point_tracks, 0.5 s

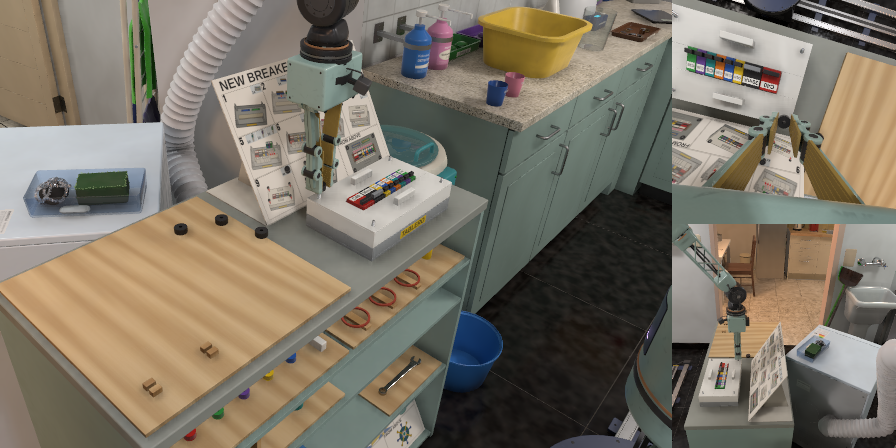R -31 -91 1153, -6 83 55, -56 43 -71, 23. Base. Camera 1511, 6 -83 -55
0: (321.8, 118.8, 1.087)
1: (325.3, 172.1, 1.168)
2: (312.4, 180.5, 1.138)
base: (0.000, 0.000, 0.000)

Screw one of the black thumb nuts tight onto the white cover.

0: (321.5, 125.3, 1.094)
1: (323.6, 178.8, 1.172)
2: (313.7, 185.3, 1.148)
